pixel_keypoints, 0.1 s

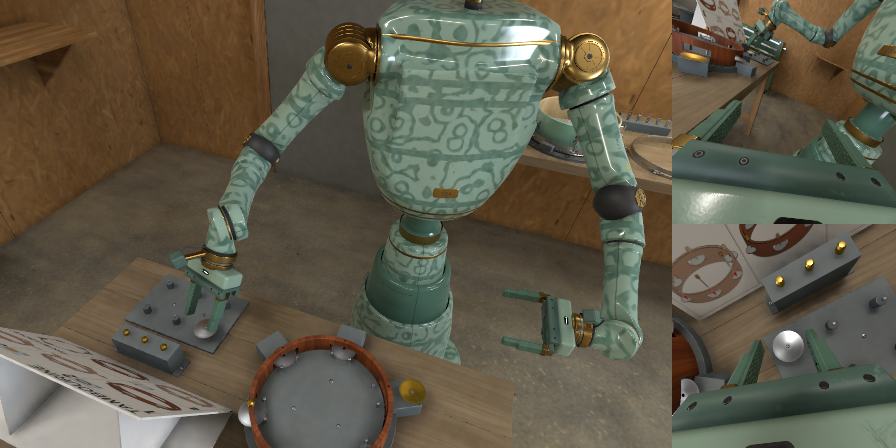R -276 191 856, -32 92 22, -81 -39 44, 58. L 371 198 895, -96 -15 24, 27 -71 65, 110. Base. Camera 1590, 4 -77 -63

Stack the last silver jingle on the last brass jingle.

R381570518380660519356633518 L731653500 B500500500
